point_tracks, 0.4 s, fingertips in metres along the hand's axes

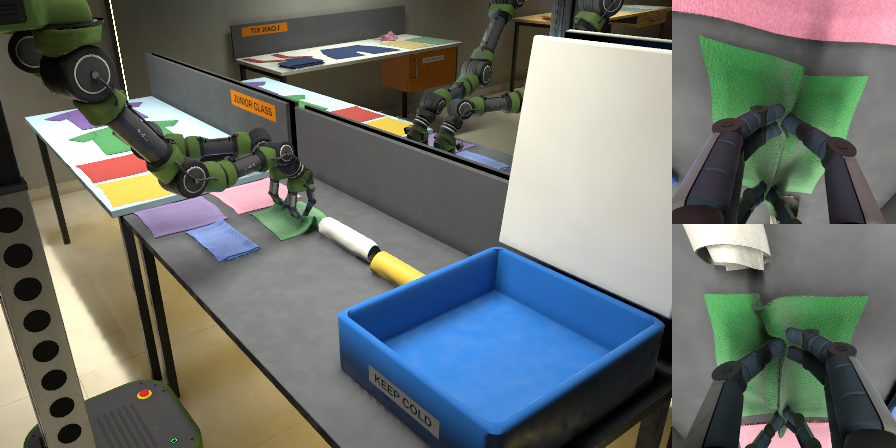R -108 -28 1955, 4 91 42, -81 27 -52, 0, tips 0 -8 145, 12 9 147, -12 9 146. L -176 -76 2063, 3 91 42, 81 -27 52, 0, tips 0 8 145, 12 -8 146, -12 -8 146. Base. Camera 1644, -4 -91 -42
0: (299.1, 179.2, 1.906)
1: (304.0, 213.4, 1.961)
2: (298.7, 215.1, 1.950)
3 thumb: (0.000, -0.008, 0.145)
4 index: (0.012, 0.009, 0.147)
5 middle: (-0.012, 0.009, 0.146)
10: (280.9, 167.2, 2.013)
11: (285.7, 199.9, 2.069)
12: (280.6, 201.4, 2.058)
13 thumb: (0.000, 0.008, 0.145)
14 index: (0.012, -0.008, 0.146)
15 middle: (-0.012, -0.008, 0.146)
base: (0.000, 0.000, 0.000)

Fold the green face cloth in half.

0: (292.8, 165.9, 1.876)
1: (296.7, 201.5, 1.929)
2: (291.3, 202.9, 1.918)
3 thumb: (0.000, 0.017, 0.130)
4 index: (0.012, -0.010, 0.137)
5 middle: (-0.012, -0.010, 0.137)
10: (273.9, 154.2, 1.981)
11: (277.7, 188.1, 2.035)
12: (272.6, 189.3, 2.025)
13 thumb: (0.000, -0.016, 0.130)
14 index: (0.012, 0.010, 0.136)
15 middle: (-0.012, 0.011, 0.137)
